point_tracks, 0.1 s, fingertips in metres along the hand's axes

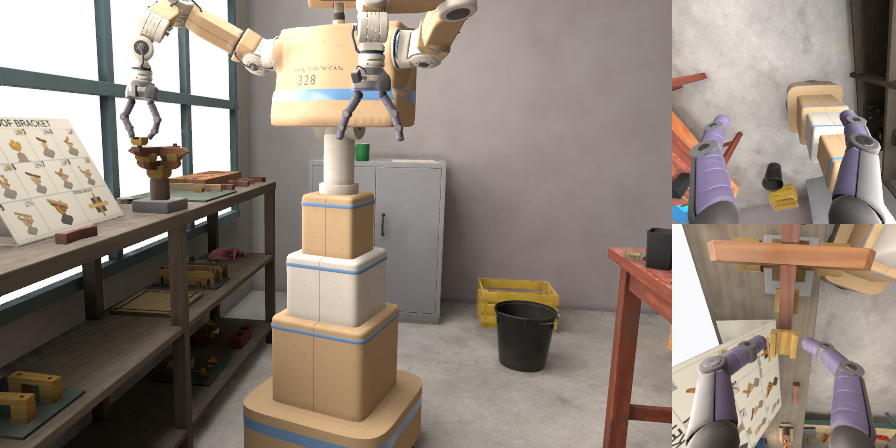R -561 -260 1615, -7 98 17, 97 10 -20, 41, tips 0 -29 146, 0 28 146. L 77 -205 1289, -1 99 17, -90 -9 43, 126, tips 0 75 146, 0 -74 147. Base. Camera 1078, 1 -99 -17
0: (140.3, 90.0, 1.595)
1: (130.5, 132.0, 1.622)
2: (149.6, 133.4, 1.609)
3 thumb: (0.000, -0.029, 0.146)
4 index: (0.000, 0.028, 0.146)
10: (370.0, 79.7, 1.269)
11: (340.0, 132.9, 1.320)
12: (398.9, 134.1, 1.257)
13 thumb: (0.000, 0.075, 0.146)
14 index: (0.000, -0.074, 0.147)
base: (0.000, 0.000, 0.000)

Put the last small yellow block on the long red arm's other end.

0: (140.1, 86.1, 1.593)
1: (130.2, 128.2, 1.620)
2: (149.4, 129.6, 1.607)
10: (370.1, 79.7, 1.269)
11: (340.1, 132.9, 1.320)
12: (399.0, 134.1, 1.257)
